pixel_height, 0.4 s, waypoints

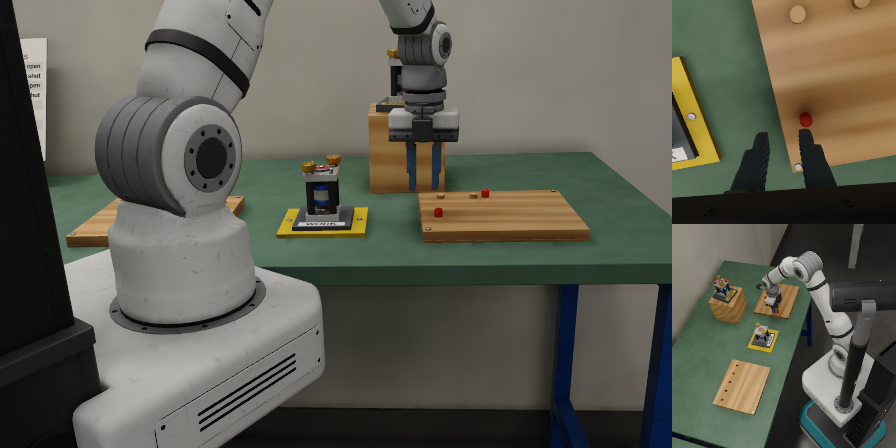R 135 301 1071, 0 100 0, 98 0 -21, 26. Base. Camera 383, -1 33 95, 100 4 0

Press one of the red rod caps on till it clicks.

R437189067501466499500 B500500500
